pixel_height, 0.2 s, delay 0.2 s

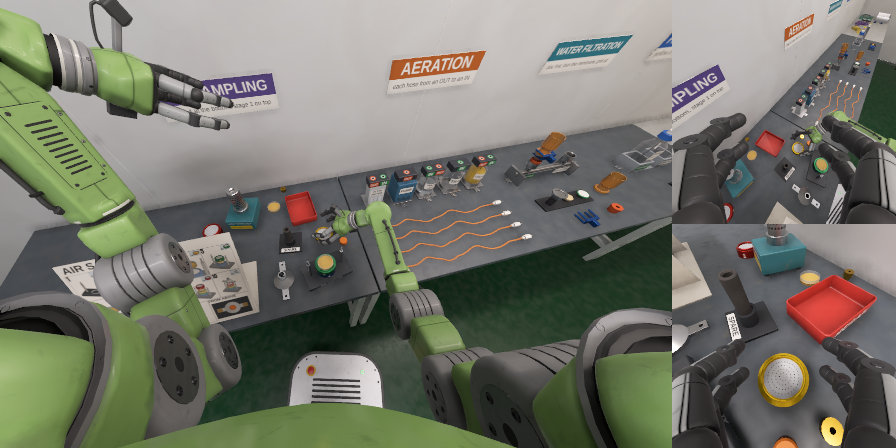R -54 716 484, -74 63 24, 31 0 95, 86, tips 18 -51 147, 18 51 147, -18 51 147, -18 -51 147. L -235 210 418, 56 57 60, 73 0 -68, 85, tips 18 50 147, 18 -50 147, -18 -50 147, -18 50 147. Base. Camera 780, 0 82 57, 100 0 0

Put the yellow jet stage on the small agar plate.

R321227060500501500501t500500500i500500500m500500500r500499500 L207102570500500500501t500500500i500500500m500500500r500501500 B500500500
